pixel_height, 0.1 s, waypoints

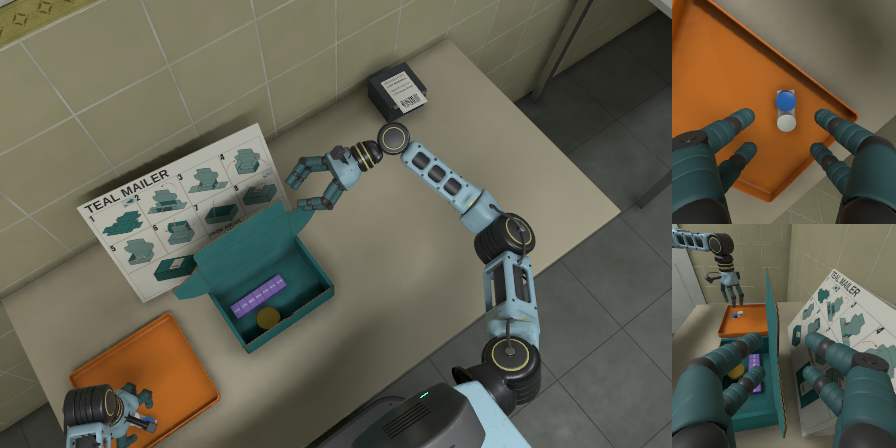R -82 1057 534, -87 29 -41, -44 -5 90, 38, tips 19 -27 131, 19 27 131, -19 27 131, -19 -27 131. L -431 1241 107, 0 100 -1, -34 -1 -94, 53, tips 18 35 131, 19 -34 131, -19 -35 131, -19 34 131. Base. Camera 1331, -1 92 40, 100 1 0

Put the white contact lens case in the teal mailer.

R299192274501499500501t500500500i500500501m500500500r500500500 L134417075500500499497t500498500i500503500m500503500r500497500 B500500500
